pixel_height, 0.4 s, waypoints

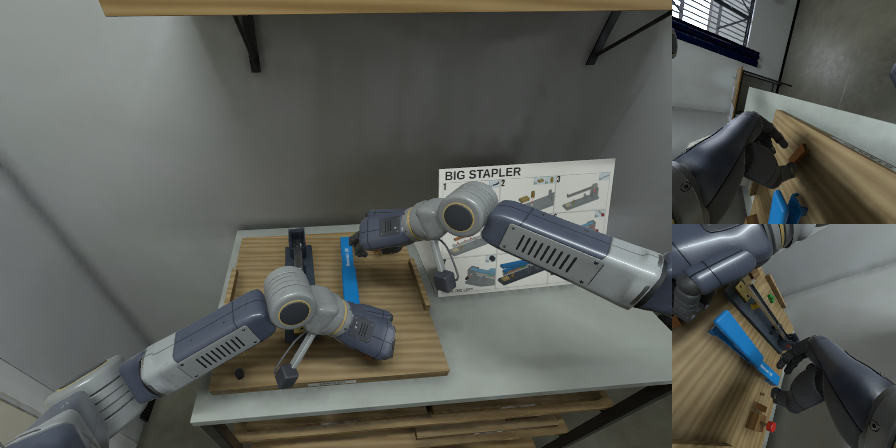R 82 459 439, 2 87 50, -100 0 5, 29, tips 15 25 124, 24 69 126, 6 68 125, -10 41 66, -21 39 60. L 69 552 282, 18 89 42, -92 0 40, 13, tips 15 -27 124, 15 -67 125, 6 -44 74, -10 -40 66, -21 -39 59. Base. Camera 611, 0 66 75, 100 0 0

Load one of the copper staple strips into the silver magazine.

R374249151t500499500i500500500m500500500r500500500l500500499 L371347041500499499499t500500500i500500500m500500500r500500500l501500499 B500500500
